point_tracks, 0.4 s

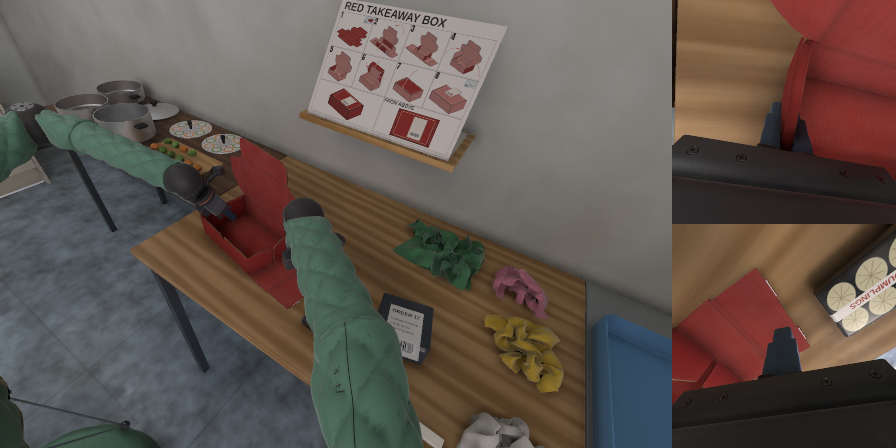R -85 145 770, -9 75 66, 44 62 -65, 0. L -334 -28 974, 29 40 87, 73 50 -47, 9. Base. Camera 1475, 8 -74 -66
0: (301.9, 247.3, 0.691)
1: (299.7, 277.7, 0.777)
2: (302.6, 283.6, 0.764)
10: (204.9, 195.9, 0.870)
11: (232.3, 216.3, 0.967)
12: (227.2, 211.9, 0.981)
base: (0.000, 0.000, 0.000)

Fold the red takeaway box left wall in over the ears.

0: (313.6, 264.0, 0.704)
1: (309.3, 292.6, 0.788)
2: (314.7, 297.3, 0.779)
10: (205.4, 198.0, 0.873)
11: (231.9, 217.1, 0.973)
12: (228.4, 214.1, 0.983)
